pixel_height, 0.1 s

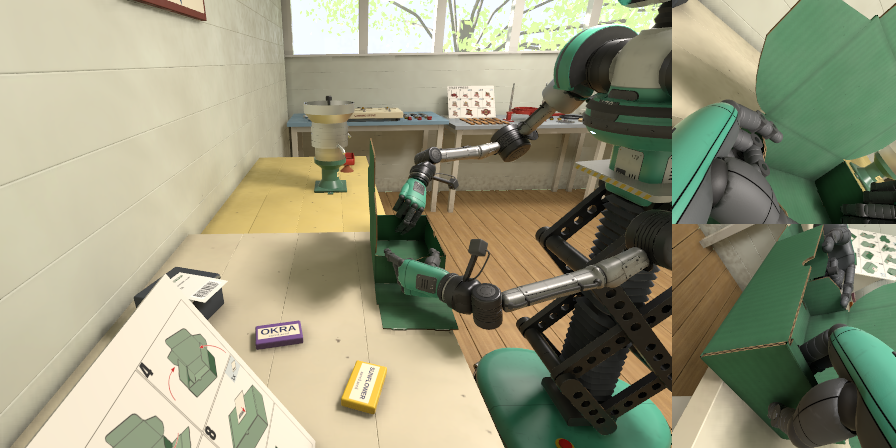R 175 431 967, -49 87 -5, -4 -8 -100, 4, tips 14 39 123, 23 57 124, 6 58 126, -10 43 55, -22 42 51. L 158 394 748, 2 6 100, 100 1 -2, 59, tips 16 4 124, 15 -96 126, 6 -43 74, -10 -40 67, -22 -39 60. Base. Camera 470, -1 40 92, 100 1 0

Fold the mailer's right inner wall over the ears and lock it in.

R399230029501500497496t503517494i499495498m499489495r500500501l500500500 L408251077500500500502t488501498i499500500m500500500r500500500l501500500 B500500500
